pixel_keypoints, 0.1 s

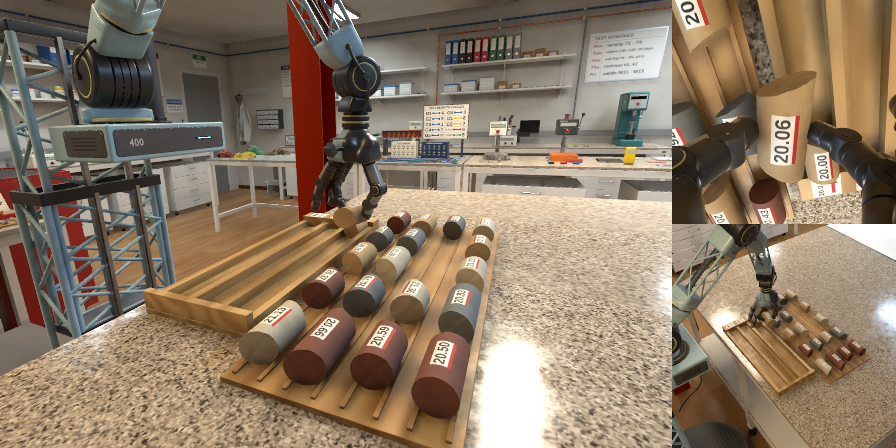R 43 -40 857, 1 96 29, -77 -18 61, 39, tips 0 -33 175, 30 95 176, 0 29 177, -30 94 177. Base. Camera 301, -3 -96 -27

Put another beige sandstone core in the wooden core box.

R506395511514474520497471500t500527490i500501499m500461483r500500500
